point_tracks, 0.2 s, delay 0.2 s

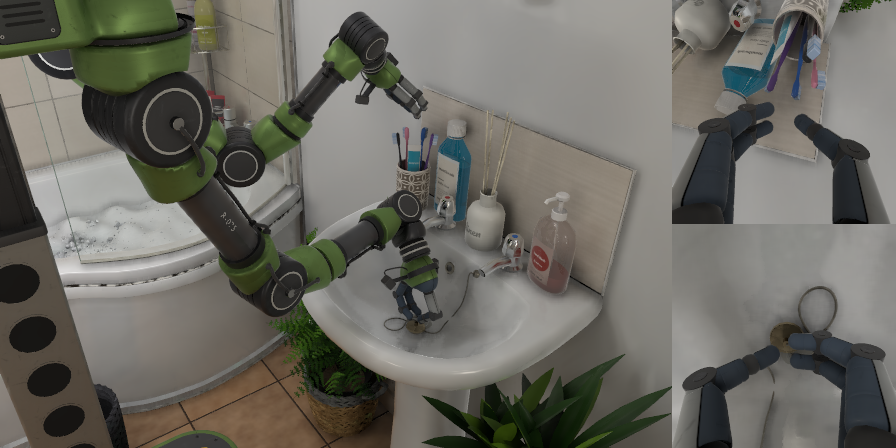R 171 203 1267, 3 91 42, -53 -34 78, 9, tips 0 -13 129, 12 13 130, -12 13 130. L 173 -258 1340, 66 56 50, -40 -30 87, 22, tips 0 20 146, 12 -19 146, -12 -19 147. Camera 1582, -2 -86 -52
0: (418.1, 269.5, 1.217)
1: (420.9, 322.7, 1.256)
2: (412.2, 316.3, 1.278)
3: (0.000, -0.013, 0.129)
4: (0.012, 0.013, 0.130)
5: (-0.012, 0.013, 0.130)
10: (378.9, 70.2, 1.280)
11: (407.9, 105.9, 1.358)
12: (417.7, 108.3, 1.321)
13: (0.000, 0.020, 0.146)
14: (0.012, -0.019, 0.146)
15: (-0.012, -0.019, 0.147)

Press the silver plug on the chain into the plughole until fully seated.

0: (417.9, 274.4, 1.222)
1: (420.7, 327.2, 1.261)
2: (412.0, 320.7, 1.284)
3: (0.000, -0.014, 0.129)
10: (378.9, 70.2, 1.279)
11: (407.9, 105.8, 1.358)
12: (417.7, 108.3, 1.321)
13: (0.000, 0.020, 0.145)
15: (-0.012, -0.019, 0.146)
